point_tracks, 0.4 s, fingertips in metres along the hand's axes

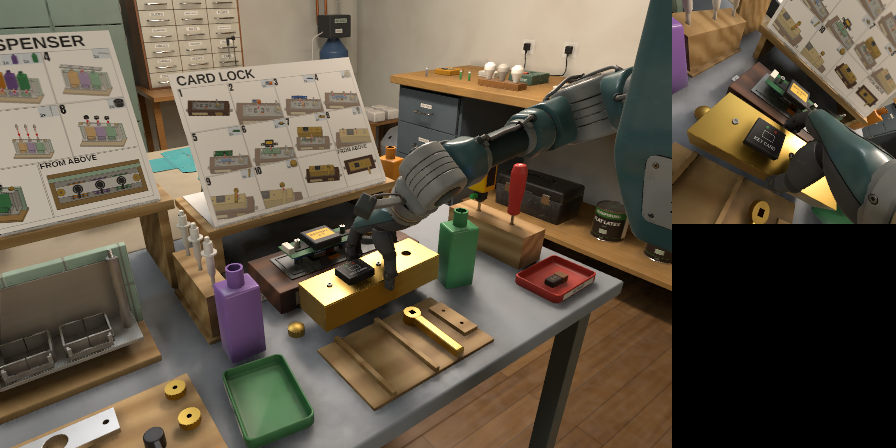R 61 78 785, 1 90 43, -57 -35 75, 72, tips 15 3 125, 24 90 125, 7 90 125, -10 43 56, -22 42 51. Camera 1288, -1 -90 -44
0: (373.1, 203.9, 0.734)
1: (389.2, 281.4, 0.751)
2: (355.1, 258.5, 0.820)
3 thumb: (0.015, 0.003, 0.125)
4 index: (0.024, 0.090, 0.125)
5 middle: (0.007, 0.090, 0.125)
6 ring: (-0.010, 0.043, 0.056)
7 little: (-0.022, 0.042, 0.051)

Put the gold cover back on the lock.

0: (364.8, 151.0, 0.730)
1: (377.3, 228.9, 0.751)
2: (349.0, 213.0, 0.809)
3 thumb: (0.017, 0.041, 0.120)
4 index: (0.023, 0.070, 0.124)
5 middle: (0.006, 0.071, 0.122)
